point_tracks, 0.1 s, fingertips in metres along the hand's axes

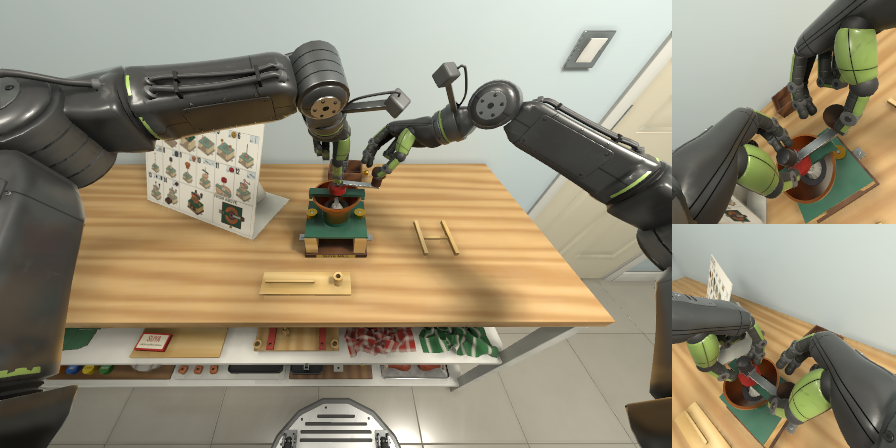R 81 -123 499, -60 69 40, -34 -67 66, 37, tips 15 21 124, 24 73 125, 6 73 126, -10 41 66, -22 39 59. L 6 -109 498, 0 70 72, -11 71 -69, 30, tips 16 -24 124, 24 -69 126, 6 -69 125, -10 -40 66, -22 -39 59. Base. Head 0 46. Camera 498, 0 -70 -72
0: (415.0, 115.9, 0.451)
1: (379.5, 172.2, 0.480)
2: (367.6, 158.6, 0.517)
3 thumb: (0.015, 0.021, 0.124)
4 index: (0.024, 0.073, 0.125)
5 middle: (0.006, 0.073, 0.126)
6 ring: (-0.010, 0.041, 0.066)
7 little: (-0.022, 0.039, 0.059)
10: (338.2, 112.9, 0.412)
11: (336.6, 178.2, 0.480)
12: (339.0, 165.1, 0.515)
13 thumb: (0.016, -0.024, 0.124)
14 index: (0.024, -0.069, 0.126)
15 middle: (0.006, -0.069, 0.125)
16 ring: (-0.010, -0.040, 0.066)
17 little: (-0.022, -0.039, 0.059)
base: (0.000, 0.000, 0.000)
head: (0.001, 0.798)

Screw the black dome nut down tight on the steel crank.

0: (414.2, 115.8, 0.451)
1: (378.8, 172.1, 0.480)
2: (367.0, 158.5, 0.517)
3 thumb: (0.015, 0.021, 0.125)
5 middle: (0.006, 0.072, 0.126)
7 little: (-0.021, 0.039, 0.059)
10: (337.5, 112.9, 0.412)
11: (336.0, 178.2, 0.481)
12: (338.4, 165.1, 0.515)
13 thumb: (0.015, -0.024, 0.124)
14 index: (0.024, -0.069, 0.125)
16 ring: (-0.010, -0.041, 0.066)
head: (0.002, 0.798)
